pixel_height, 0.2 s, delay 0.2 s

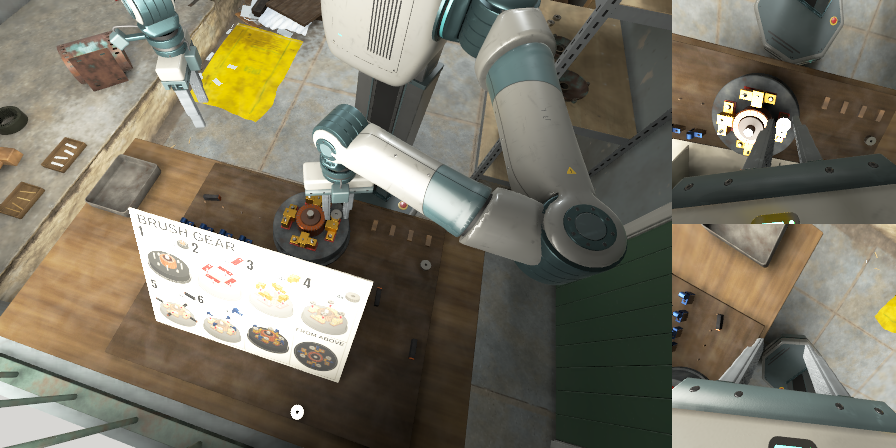R -318 593 592, 0 100 0, -9 0 100, 72. L 22 635 331, 0 100 0, 100 0 8, 31. Base. Camera 746, 3 90 43, 100 -3 0

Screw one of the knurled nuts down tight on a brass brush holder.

R200109153500500500500 L336212111500587500469
